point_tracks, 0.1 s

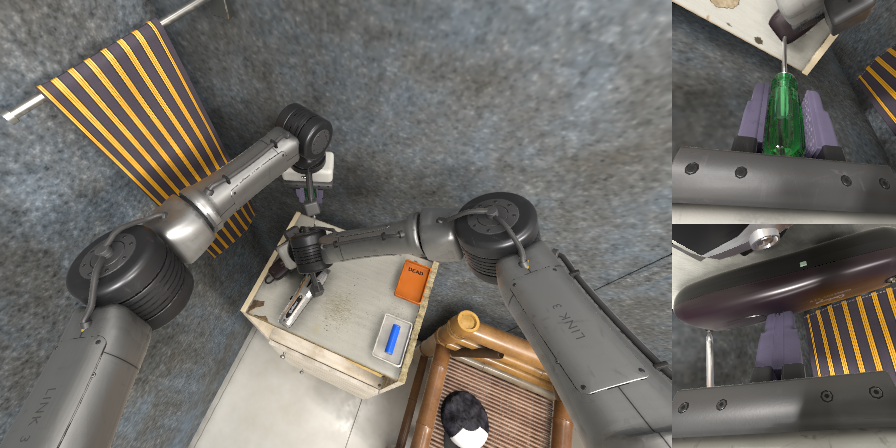R -104 53 794, -33 0 94, -82 50 -29, 0. L -53 -67 694, 1 50 86, -100 -5 4, 28. Base. Head -10 60. Camera 767, 0 -50 -87
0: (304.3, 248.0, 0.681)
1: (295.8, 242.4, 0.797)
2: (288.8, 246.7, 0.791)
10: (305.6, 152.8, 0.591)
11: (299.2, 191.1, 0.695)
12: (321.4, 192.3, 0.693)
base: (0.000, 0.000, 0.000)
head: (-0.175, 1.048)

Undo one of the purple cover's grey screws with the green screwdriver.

0: (304.5, 248.9, 0.684)
1: (296.2, 243.2, 0.800)
2: (289.0, 247.5, 0.794)
10: (306.4, 153.0, 0.590)
11: (306.9, 189.9, 0.697)
12: (314.6, 194.1, 0.691)
